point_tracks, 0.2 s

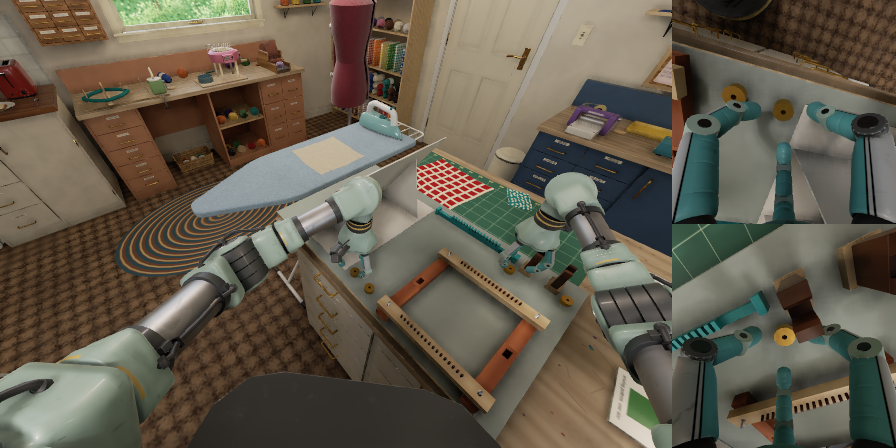R 498 102 721, 0 71 71, -28 68 -68, 54, tips 0 -35 147, 30 17 146, -31 18 146. L 53 109 714, 0 71 70, -99 -7 7, 55, tips 0 35 146, 31 -18 147, -30 -18 147. Base. Head 7 44. Camera 1541, 0 -71 -70
0: (539.4, 229.9, 0.636)
1: (512.9, 249.9, 0.746)
2: (518.2, 270.7, 0.696)
3: (0.000, -0.035, 0.147)
4: (0.030, 0.017, 0.146)
5: (-0.031, 0.018, 0.146)
10: (357.1, 232.7, 0.629)
11: (340.7, 261.6, 0.716)
12: (368.0, 263.9, 0.711)
13: (0.000, 0.035, 0.146)
14: (0.031, -0.018, 0.147)
15: (-0.030, -0.018, 0.147)
base: (0.000, 0.000, 0.000)
head: (0.114, 0.775)

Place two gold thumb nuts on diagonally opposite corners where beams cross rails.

0: (537.9, 231.6, 0.639)
1: (511.9, 251.9, 0.747)
2: (516.7, 271.3, 0.700)
3: (0.000, -0.030, 0.147)
4: (0.026, 0.015, 0.146)
5: (-0.027, 0.016, 0.146)
10: (357.1, 234.2, 0.634)
11: (341.9, 262.8, 0.721)
12: (366.9, 264.9, 0.716)
13: (0.000, 0.030, 0.147)
14: (0.026, -0.015, 0.147)
15: (-0.025, -0.015, 0.147)
